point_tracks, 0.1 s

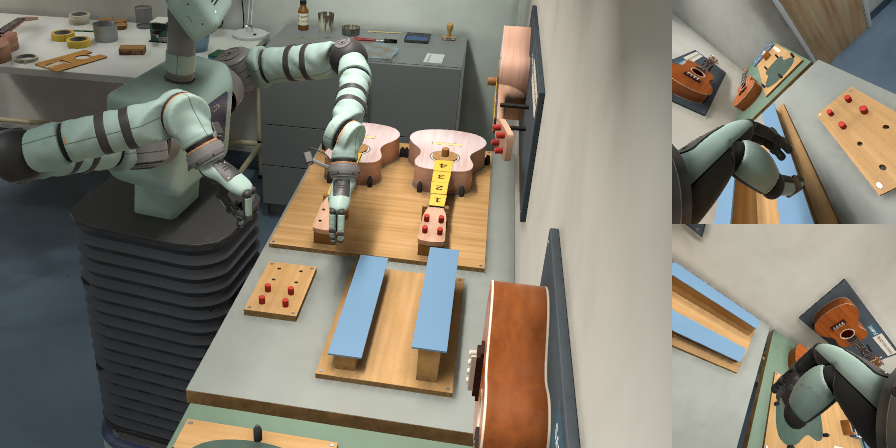R -164 -3 1325, -1 87 49, 84 28 -47, 0, tips 17 37 67, 15 39 104, 5 37 62. L 2 18 1628, -1 85 52, 2 -52 85, 30, tips 12 -18 104, 20 -60 105, 5 -61 105. Base. Camera 934, 2 -87 -49
0: (234.6, 156.7, 1.266)
1: (233.6, 219.6, 1.330)
2: (242.8, 222.8, 1.320)
3: (0.017, 0.037, 0.067)
4: (0.015, 0.039, 0.104)
5: (0.005, 0.037, 0.062)
10: (336.5, 180.9, 1.565)
11: (336.2, 225.3, 1.649)
12: (335.9, 238.1, 1.607)
13: (0.012, -0.018, 0.104)
14: (0.020, -0.060, 0.105)
15: (0.005, -0.061, 0.105)
base: (0.000, 0.000, 0.000)

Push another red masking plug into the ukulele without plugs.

0: (234.7, 156.8, 1.267)
1: (233.7, 219.7, 1.330)
2: (242.9, 222.9, 1.321)
4: (0.015, 0.040, 0.105)
10: (312.6, 186.5, 1.545)
11: (313.5, 232.1, 1.627)
12: (312.3, 244.9, 1.583)
14: (0.020, -0.061, 0.105)
